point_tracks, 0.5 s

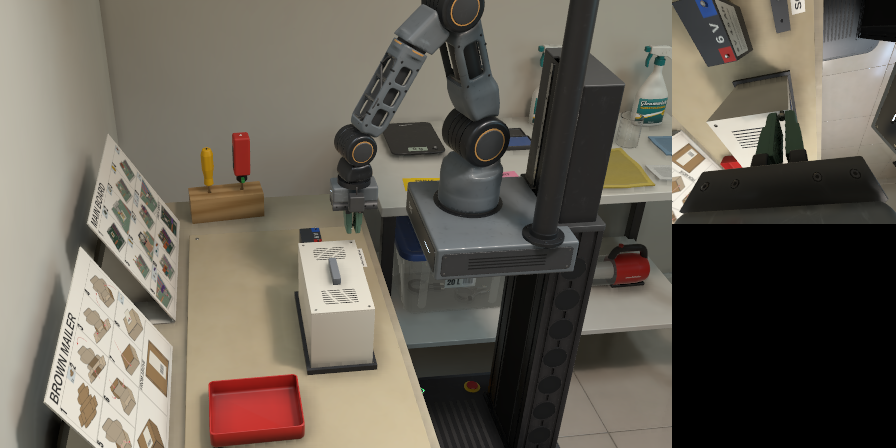R 35 1 1767, -2 86 51, 99 -5 13, 8. Base. Camera 1920, 2 -85 -52
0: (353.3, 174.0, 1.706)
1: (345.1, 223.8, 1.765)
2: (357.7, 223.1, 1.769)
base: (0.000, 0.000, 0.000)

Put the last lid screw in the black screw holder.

0: (352.3, 191.5, 1.805)
1: (346.2, 237.7, 1.866)
2: (354.9, 237.2, 1.869)
